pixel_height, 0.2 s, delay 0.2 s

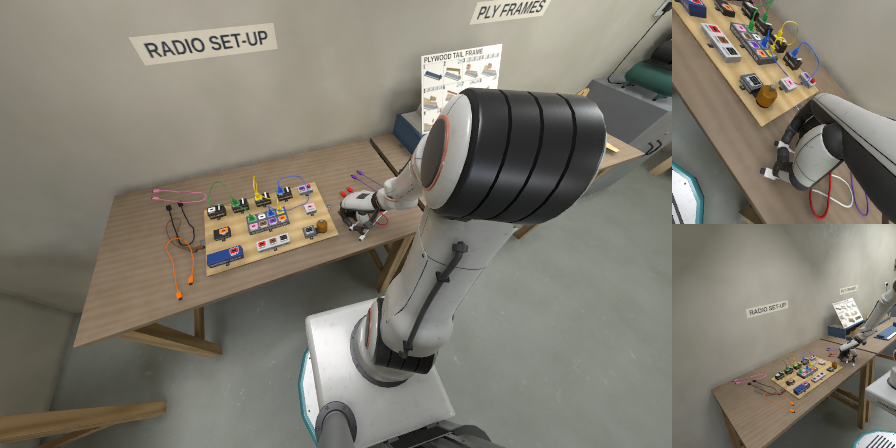R 65 698 485, 0 100 -5, -71 4 70, 0, tips 25 51 154, 26 81 156, 9 61 93, -14 58 83, -30 57 75. Base. Camera 714, 0 81 58, 100 0 0

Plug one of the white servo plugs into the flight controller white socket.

R353222048500500500500t500507497i501492496m500503496r499503496l500502497 B500500500
